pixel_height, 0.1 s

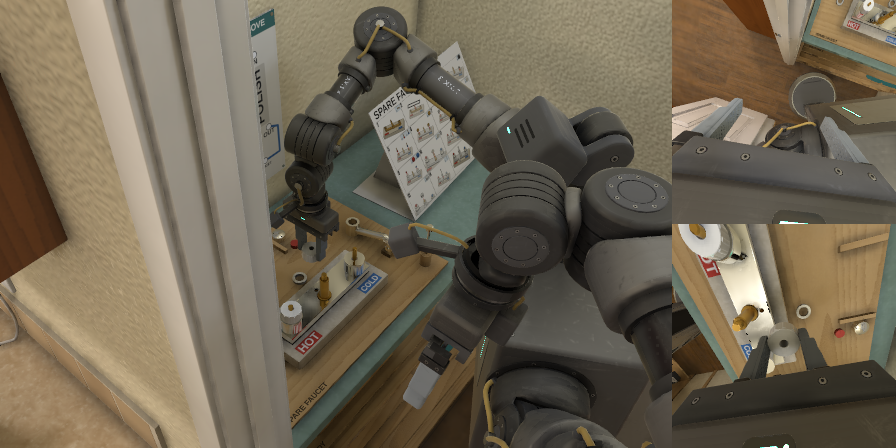R -56 987 955, -1 100 0, -78 -1 63, 40. L 109 575 400, -21 98 2, 55 10 83, 110. Base. Camera 1129, 0 69 72, 100 0 0

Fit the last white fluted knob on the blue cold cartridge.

R335239158500500499491 L442355553 B500500500
